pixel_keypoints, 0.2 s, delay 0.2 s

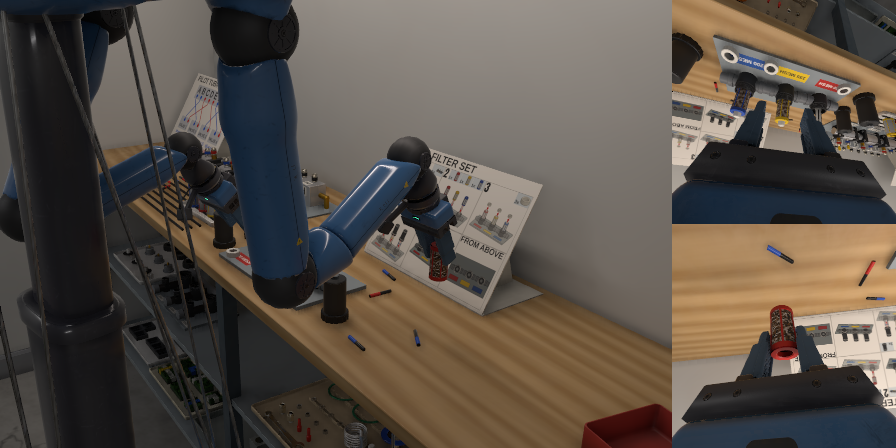R 197 55 1356, 32 75 58, -63 -28 72, 35. L -208 -3 1548, 41 63 66, -69 -26 68, 50. Base. Camera 711, 0 -94 -35

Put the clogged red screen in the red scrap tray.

R625503432652590426637575428 L375442500
